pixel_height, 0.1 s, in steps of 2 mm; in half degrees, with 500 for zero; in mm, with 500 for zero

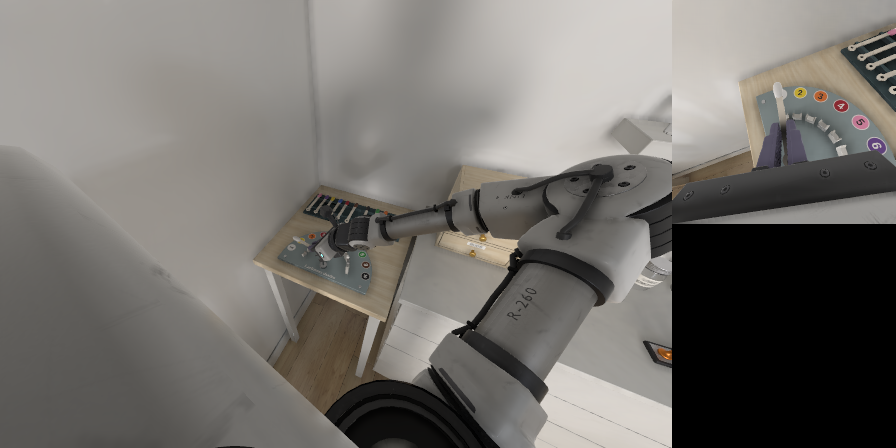R -68 532 450, -59 70 41, 57 -1 82, 9. Camera 1418, 0 70 72, 100 0 0

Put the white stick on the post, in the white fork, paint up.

R313246442500500500491
